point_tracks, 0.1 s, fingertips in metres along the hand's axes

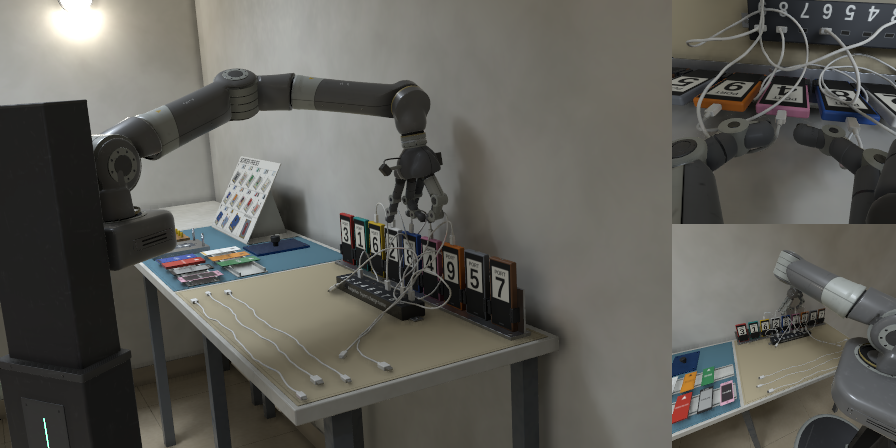R 213 -8 1709, 17 98 13, -43 -4 90, 18, tips 0 -22 158, 30 121 160, 0 19 159, -30 124 158. Base. Camera 537, -7 -98 -19
0: (417.6, 169.1, 1.694)
1: (430.2, 219.9, 1.692)
2: (421.4, 219.3, 1.726)
3 thumb: (0.000, -0.022, 0.158)
4 index: (0.030, 0.121, 0.160)
5 middle: (0.000, 0.019, 0.159)
6 ring: (-0.030, 0.124, 0.158)
base: (0.000, 0.000, 0.000)

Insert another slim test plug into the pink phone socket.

0: (416.2, 157.2, 1.690)
1: (429.1, 208.1, 1.687)
2: (419.7, 207.7, 1.723)
3 thumb: (0.000, -0.023, 0.157)
4 index: (0.030, 0.125, 0.156)
5 middle: (0.000, 0.020, 0.160)
6 ring: (-0.030, 0.125, 0.157)
